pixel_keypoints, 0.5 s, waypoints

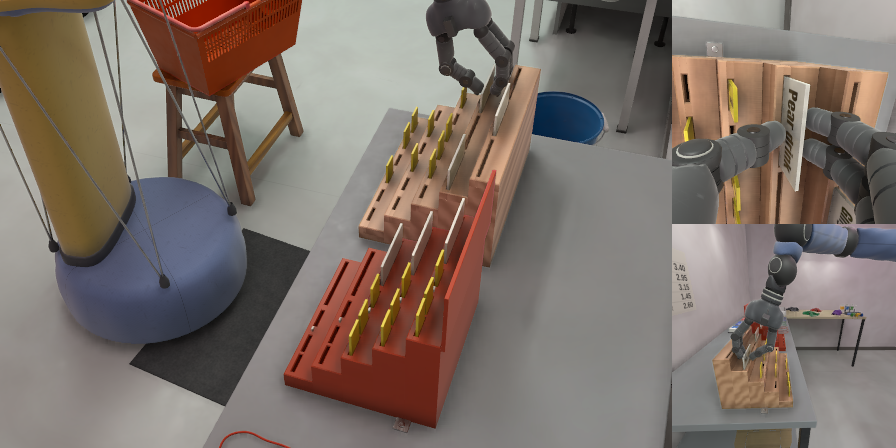R 259 -251 1525, 39 75 53, 85 -8 -52, 14, tips 0 -10 176, 15 26 178, -15 27 179. Base. Camera 1054, -4 -72 -69

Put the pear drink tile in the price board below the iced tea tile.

R622200500639289498649287502t500510494i500495501m500494501 B500500500
